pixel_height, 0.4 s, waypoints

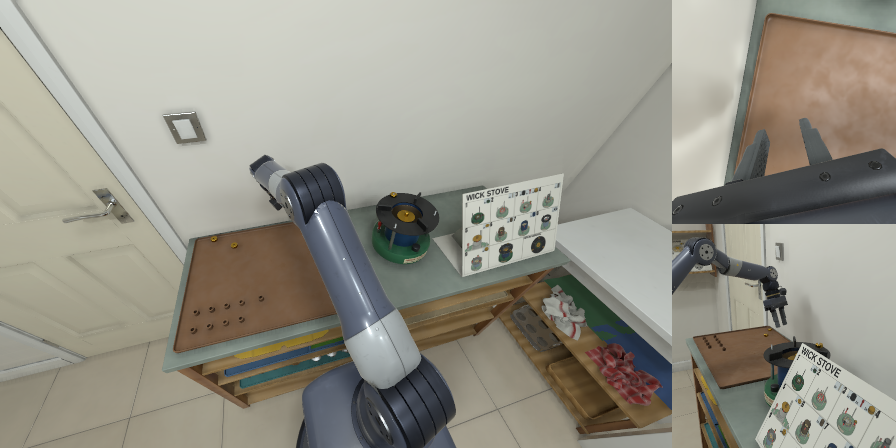R -152 598 648, 24 95 21, 67 -1 -74, 39. Base. Head -16 45. Camera 747, 0 71 70, 100 0 0

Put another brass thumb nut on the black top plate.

R267220122508451494500 B500500500
